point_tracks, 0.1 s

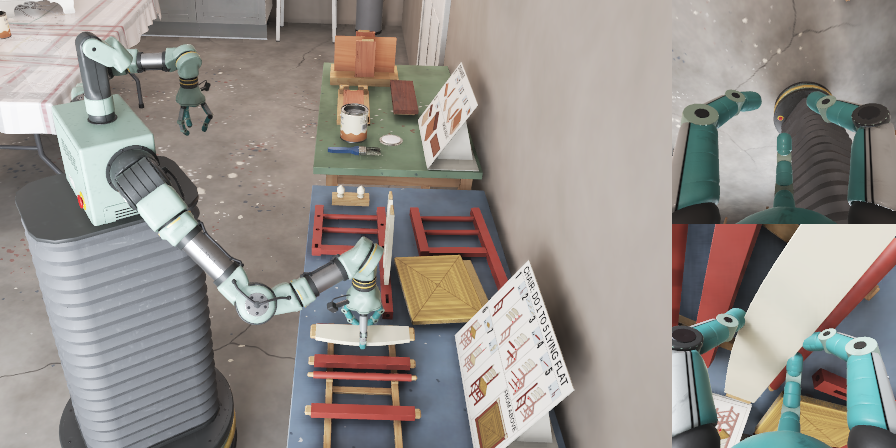R 69 274 1726, 0 83 55, 2 -55 83, 51, tips 0 -49 147, 13 22 141, -13 22 141. L -479 -324 2248, -3 83 56, 100 1 4, 53, tips 0 34 147, 30 -17 146, -30 -17 146. Base. Camera 1244, 2 -83 -56
0: (362.8, 293.2, 1.660)
1: (361.9, 338.8, 1.697)
2: (361.6, 319.9, 1.756)
3: (0.000, -0.049, 0.147)
4: (0.013, 0.022, 0.141)
5: (-0.013, 0.022, 0.141)
10: (189.2, 93.0, 2.182)
11: (203.3, 126.7, 2.250)
12: (181.5, 126.3, 2.247)
13: (0.000, 0.034, 0.147)
14: (0.030, -0.017, 0.146)
15: (-0.030, -0.017, 0.146)
base: (0.000, 0.000, 0.000)

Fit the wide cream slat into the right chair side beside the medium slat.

0: (358.0, 280.2, 1.645)
1: (364.2, 323.8, 1.688)
2: (363.8, 309.6, 1.733)
3: (0.000, -0.009, 0.134)
4: (0.000, -0.001, 0.131)
5: (-0.001, -0.001, 0.131)
10: (189.0, 93.0, 2.182)
11: (203.3, 126.7, 2.250)
12: (181.3, 126.4, 2.247)
13: (0.000, 0.035, 0.147)
